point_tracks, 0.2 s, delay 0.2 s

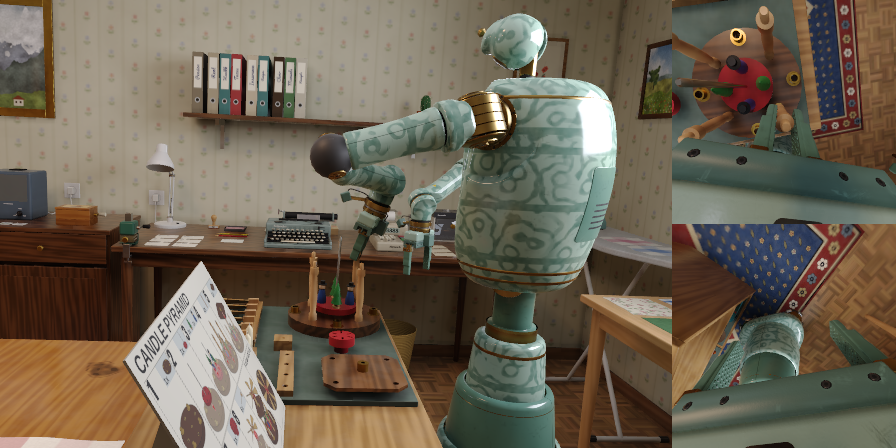R 257 140 1769, -6 99 15, 62 -8 78, 110. L 53 80 1460, -37 90 25, 32 -13 94, 19. Base. Camera 483, 5 -99 -15
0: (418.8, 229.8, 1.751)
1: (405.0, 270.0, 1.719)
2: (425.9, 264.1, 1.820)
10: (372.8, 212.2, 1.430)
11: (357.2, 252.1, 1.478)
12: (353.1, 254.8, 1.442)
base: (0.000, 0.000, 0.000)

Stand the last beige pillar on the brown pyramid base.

0: (418.7, 229.8, 1.751)
1: (405.0, 270.1, 1.718)
2: (425.9, 264.1, 1.820)
10: (372.6, 215.3, 1.431)
11: (356.1, 255.7, 1.470)
12: (353.9, 257.2, 1.452)
